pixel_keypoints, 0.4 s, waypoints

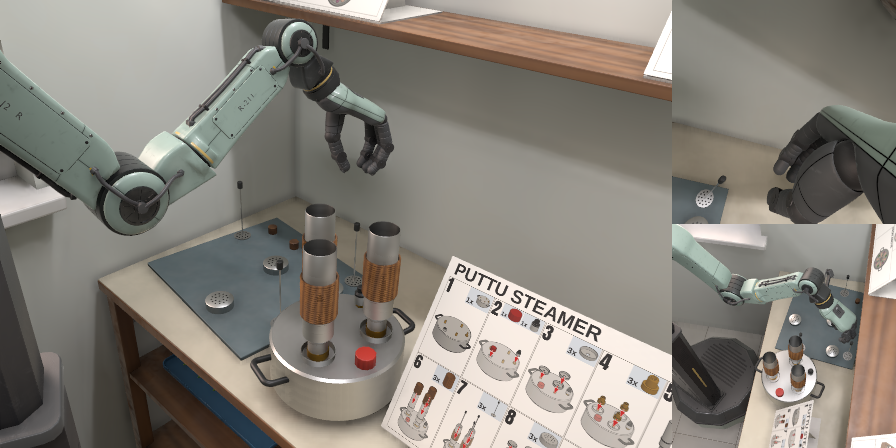R 33 -115 1083, -1 87 49, 93 -17 32, 18, tips 20 39 148, 27 75 149, 5 77 149, -16 77 146. Base. Camera 752, 3 -87 -49

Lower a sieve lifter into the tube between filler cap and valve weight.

R523363588510449583530444584t500497500i500501500m500499500r500500500 B500500500
